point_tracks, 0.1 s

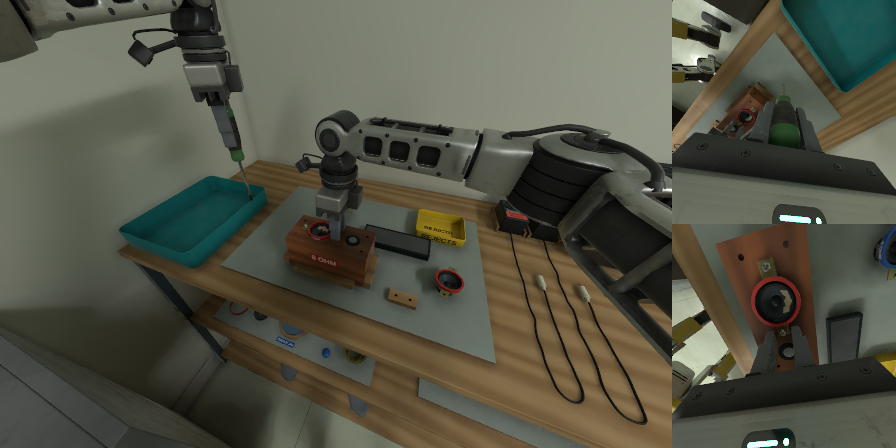R 4 13 497, 0 76 65, 36 -60 71, 22. L -205 -170 437, 1 76 65, -23 -63 74, 29. Base. Head 0 40. Camera 1295, 0 -77 -64
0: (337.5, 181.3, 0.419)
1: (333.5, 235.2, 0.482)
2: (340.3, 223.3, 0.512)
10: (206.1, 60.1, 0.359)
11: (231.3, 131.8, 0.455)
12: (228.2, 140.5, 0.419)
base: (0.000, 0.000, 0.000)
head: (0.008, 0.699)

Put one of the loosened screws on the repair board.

0: (337.4, 182.2, 0.420)
1: (333.5, 235.9, 0.483)
2: (340.3, 224.0, 0.513)
10: (205.9, 59.9, 0.359)
11: (230.3, 134.1, 0.444)
12: (229.0, 137.6, 0.429)
